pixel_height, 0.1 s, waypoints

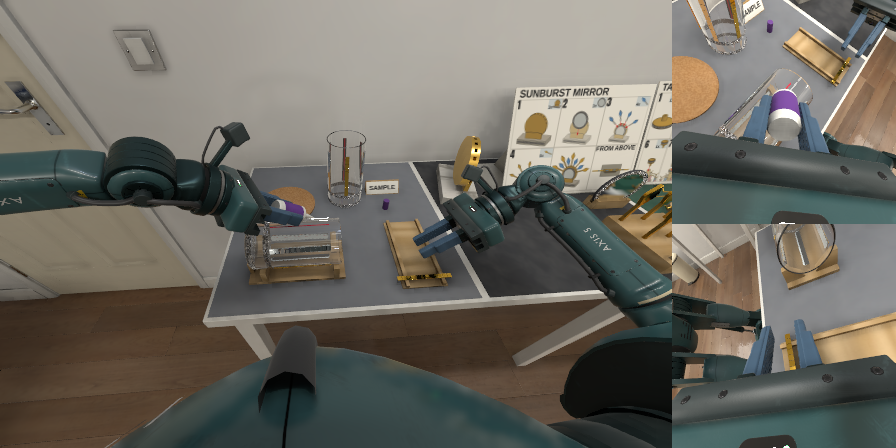R 172 362 300, -81 57 -15, -6 17 98, 26. L -82 285 312, 64 65 40, 53 0 -85, 31. Base. Head -8 45. Camera 463, 0 71 71, 100 0 0

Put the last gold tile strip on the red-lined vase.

R442259064517500501500 L302214166500499499495 B500500500 E504496
